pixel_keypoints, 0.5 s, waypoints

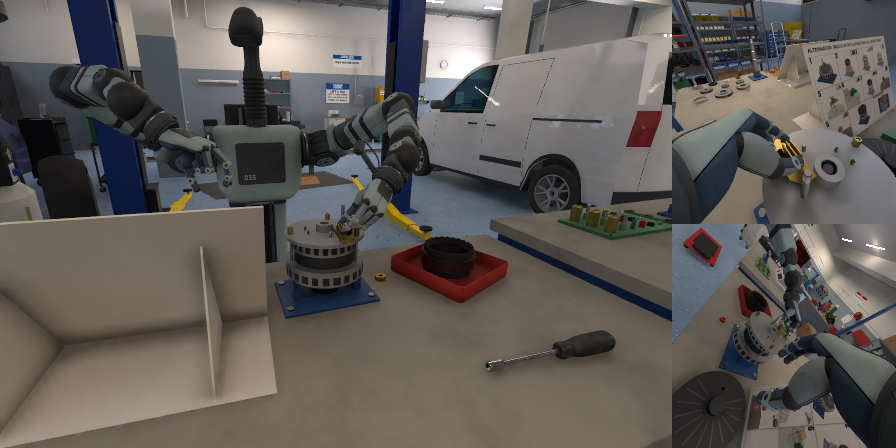R -246 -80 665, 21 93 29, 97 -17 -17, 53, tips 13 7 104, 20 72 105, 6 72 106, -8 34 55. L 14 2 651, -72 67 18, -7 -33 94, 14, tips 12 -21 104, 12 -59 105, 5 -37 57, -8 -34 51. Base. Camera 384, 1 -95 -33

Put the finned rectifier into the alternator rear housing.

R355346500358443501393432499t500500500i500500500m500500500r500500499 L555389463507455459507458477t501484495i502515496m500500497r500499497 B500500500
